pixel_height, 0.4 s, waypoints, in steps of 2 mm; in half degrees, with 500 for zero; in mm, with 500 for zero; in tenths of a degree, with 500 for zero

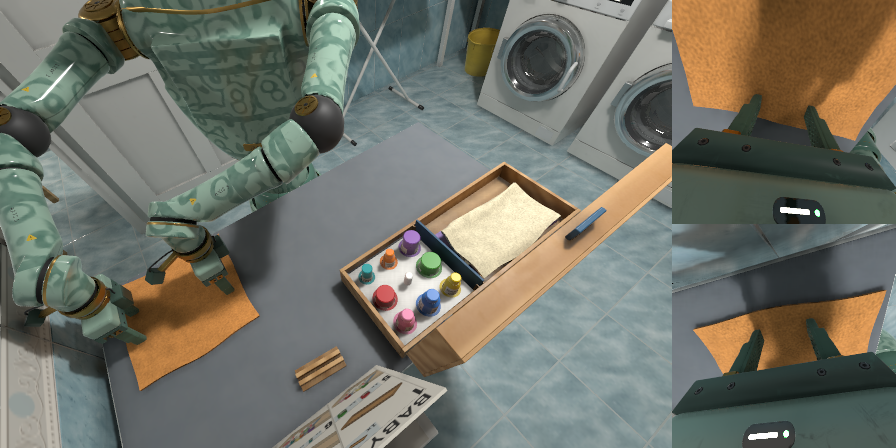R -468 599 203, 1 100 -1, -56 1 83, 60. L -306 602 305, 1 100 -1, -56 1 83, 61. Base. Camera 1422, -7 81 58, 100 8 0

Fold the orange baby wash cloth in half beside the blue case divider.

R135324409 L221277408 B500500500
